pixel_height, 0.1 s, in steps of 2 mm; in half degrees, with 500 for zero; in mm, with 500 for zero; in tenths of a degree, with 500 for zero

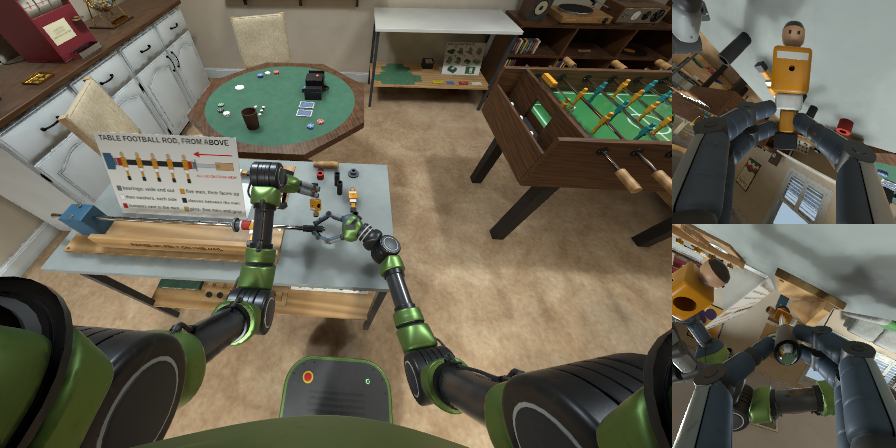R -62 676 453, -98 17 11, -1 50 -87, 16, tips 0 -17 145, 12 17 146, -12 16 147. L -81 636 582, 67 67 31, -70 44 57, 15, tips 0 18 145, 12 -16 146, -12 -14 146. Base. Camera 1543, 0 82 57, 100 0 0

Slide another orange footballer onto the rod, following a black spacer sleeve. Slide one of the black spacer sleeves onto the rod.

R317227434500500500508t500495500i500506500m500506500 L312191453500500500485t500487495i500513495m500510496 B500500500
